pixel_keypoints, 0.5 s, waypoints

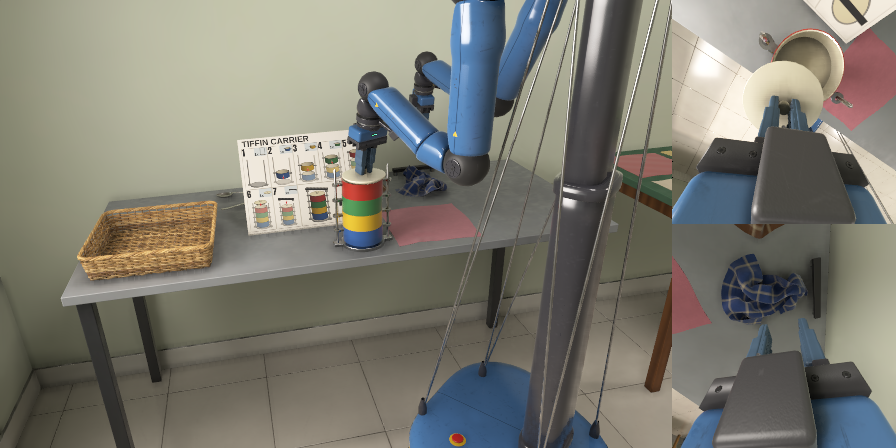R 300 -349 1903, 1 82 58, -21 -57 80, 40. L 75 -149 1436, -7 83 55, 81 -28 52, 17. Base. Camera 715, -4 -91 -42

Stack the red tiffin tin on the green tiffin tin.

R582293547582344547576335545 L529352534528411529521414536 B500500500
